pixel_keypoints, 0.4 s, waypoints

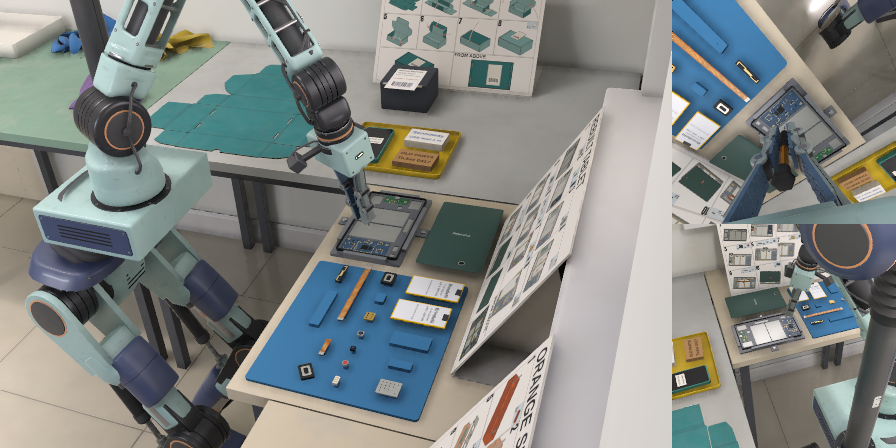R 47 -25 1383, 26 69 67, -65 -39 66, 12. Base. Camera 1642, -8 -82 -57

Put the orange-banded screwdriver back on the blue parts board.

R457496411490552432477545427
